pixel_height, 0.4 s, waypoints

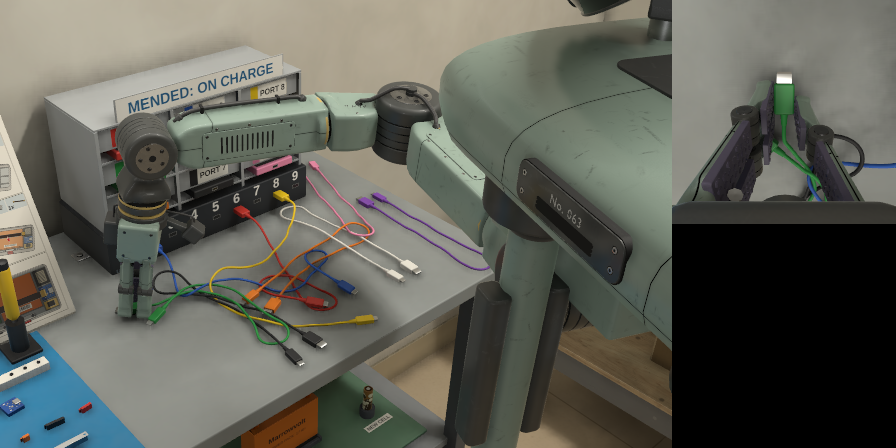R -268 716 956, -15 99 -2, -8 0 100, 16. Base. Camera 737, 1 52 85, 100 -2 0

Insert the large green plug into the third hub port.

R129299021500500500484 B500500500
